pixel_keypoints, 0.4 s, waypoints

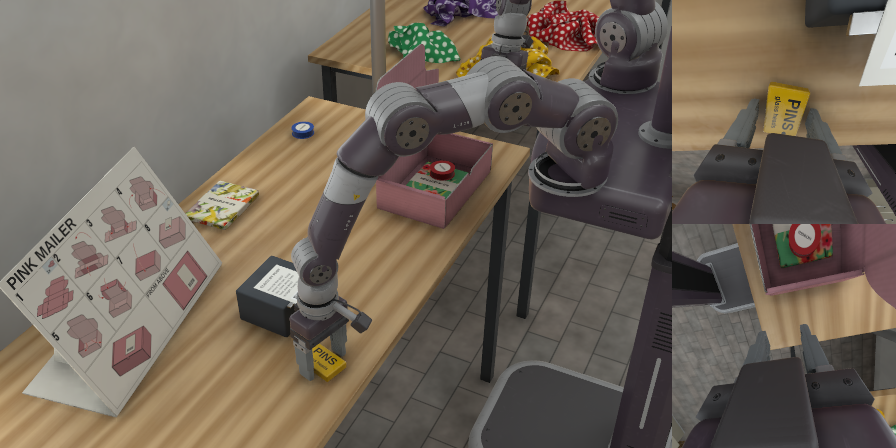R 372 -283 1897, -9 91 41, -85 -28 44, 45. L -24 240 1452, 5 80 59, 70 -45 55, 68. Base. Camera 1076, -5 -80 -60

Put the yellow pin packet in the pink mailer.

R667240500 L482625500502681499469719502 B500500500
